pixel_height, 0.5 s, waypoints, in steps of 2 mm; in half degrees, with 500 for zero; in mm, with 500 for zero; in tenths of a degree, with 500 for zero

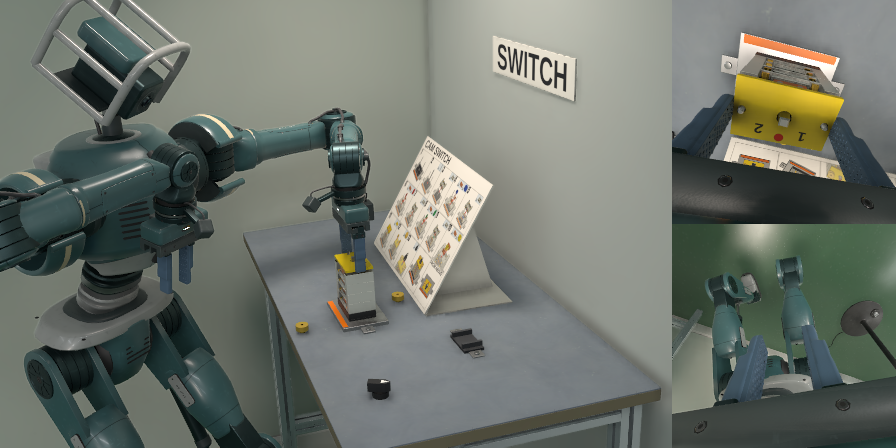R -309 563 1289, -14 99 9, -57 -1 -82, 33. L -10 657 1567, 0 100 0, -26 0 97, 88. Base. Camera 1586, -2 35 94, 100 7 0

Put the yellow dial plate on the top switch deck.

L353259461500500500490 B500500500
